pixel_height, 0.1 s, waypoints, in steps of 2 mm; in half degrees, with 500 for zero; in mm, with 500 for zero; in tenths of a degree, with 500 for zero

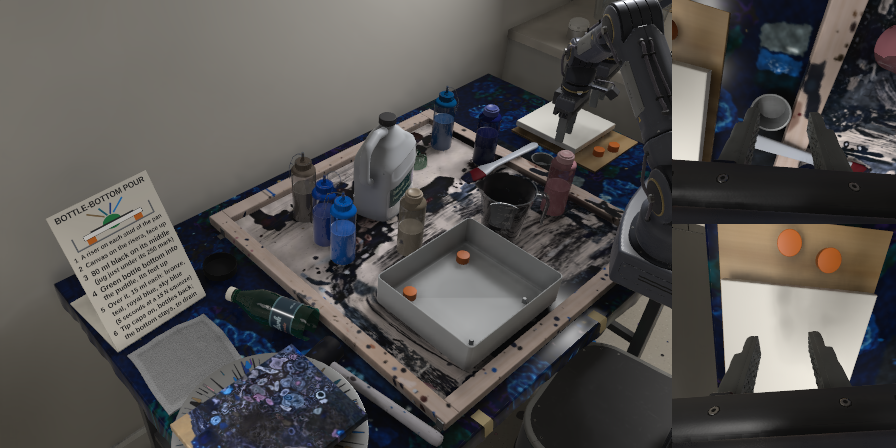R 724 938 1652, 0 100 0, -62 0 -78, 43. L 586 939 1477, 0 100 0, -62 0 -79, 43. Base. Camera 1854, 0 64 76, 100 0 0

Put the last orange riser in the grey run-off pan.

R596098458500500500500 L563132458500500500500 B507495402
